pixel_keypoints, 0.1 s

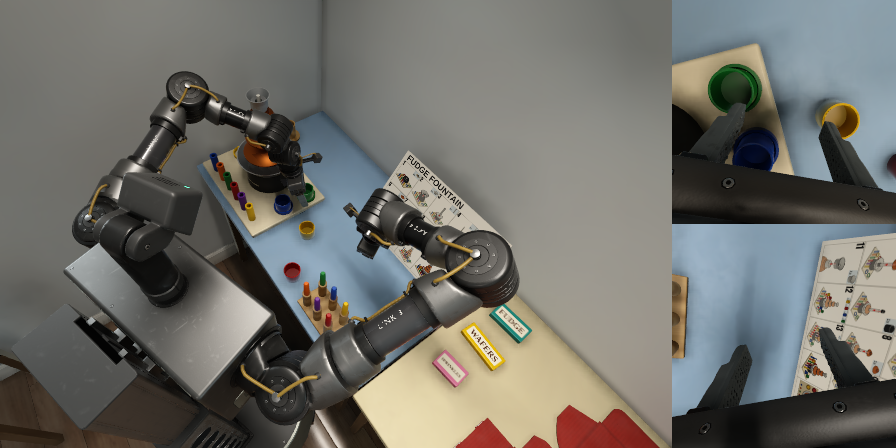R 103 49 1045, 5 23 97, 49 -86 18, 68. L -109 -102 1270, 19 50 84, 14 83 -53, 74. Base. Camera 1867, 4 -55 -83

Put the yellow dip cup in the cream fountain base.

R538512500 L450446486467493484464459485 B500500500
